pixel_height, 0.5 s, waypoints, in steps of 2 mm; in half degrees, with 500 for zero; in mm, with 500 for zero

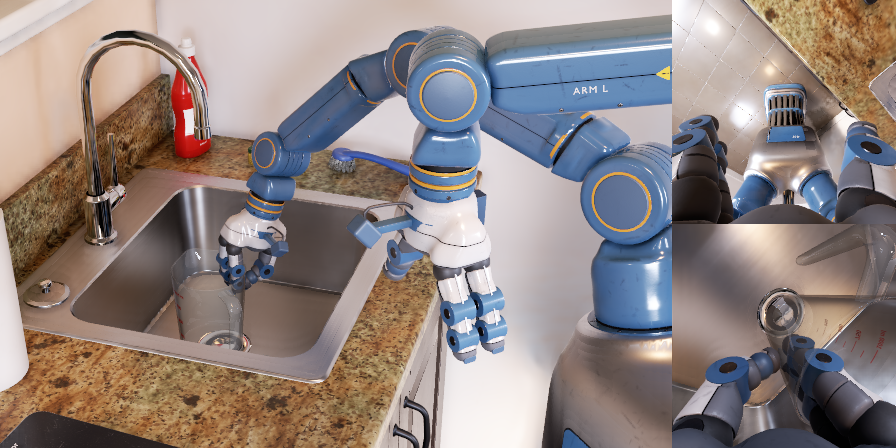R -152 907 1438, -32 93 -17, -82 -36 -44, 0, tips 0 -14 115, 15 7 119, -15 9 119. L 96 539 819, 0 100 0, -47 0 88, 115, tips 0 72 116, 15 -71 117, -15 -71 117. Camera 1766, 0 49 87, 100 0 0

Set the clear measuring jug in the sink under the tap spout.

R240277429500500500508t500496500i500506498m500505498
